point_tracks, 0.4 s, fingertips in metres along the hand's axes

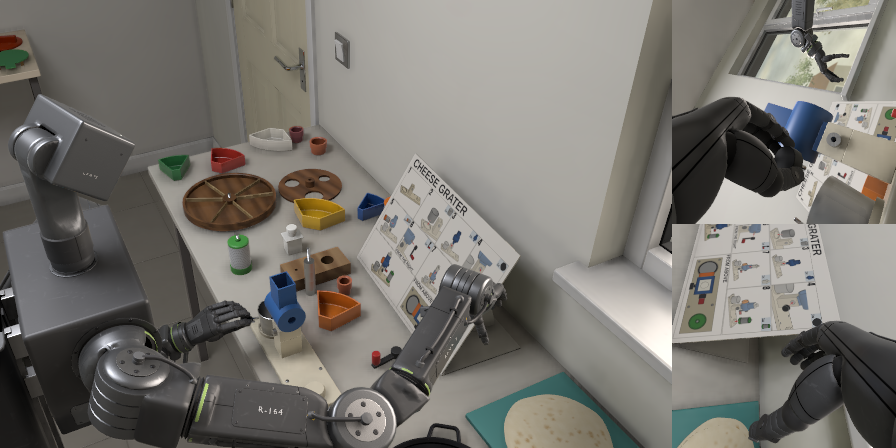R 275 179 1311, 35 76 55, 19 -63 75, 72, tips 13 -3 105, 18 82 105, 3 81 105, -10 82 102, -24 82 89. L -197 210 1518, 86 -14 49, -39 45 80, 20, tips 13 -25 104, 18 -56 105, 3 -58 105, -10 -51 102, -23 -52 92. Base. Camera 1151, -2 -81 -59
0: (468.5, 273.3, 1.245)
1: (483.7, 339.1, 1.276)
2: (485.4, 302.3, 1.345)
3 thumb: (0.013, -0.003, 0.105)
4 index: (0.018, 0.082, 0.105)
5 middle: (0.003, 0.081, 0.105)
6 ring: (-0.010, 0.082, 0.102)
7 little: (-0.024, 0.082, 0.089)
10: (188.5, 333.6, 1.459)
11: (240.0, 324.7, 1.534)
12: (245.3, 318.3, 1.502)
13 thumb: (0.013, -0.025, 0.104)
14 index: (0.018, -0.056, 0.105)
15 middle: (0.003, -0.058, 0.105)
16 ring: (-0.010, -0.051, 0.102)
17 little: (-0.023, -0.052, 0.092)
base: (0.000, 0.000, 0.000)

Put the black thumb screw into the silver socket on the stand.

0: (468.6, 273.4, 1.245)
1: (483.8, 339.2, 1.276)
2: (485.5, 302.5, 1.345)
3 thumb: (0.013, -0.003, 0.104)
4 index: (0.018, 0.081, 0.105)
5 middle: (0.003, 0.081, 0.106)
10: (197.8, 358.6, 1.457)
11: (252.1, 340.8, 1.510)
12: (253.7, 338.1, 1.488)
13 thumb: (0.015, -0.045, 0.097)
14 index: (0.017, -0.044, 0.101)
15 middle: (0.004, -0.050, 0.102)
16 ring: (-0.010, -0.052, 0.102)
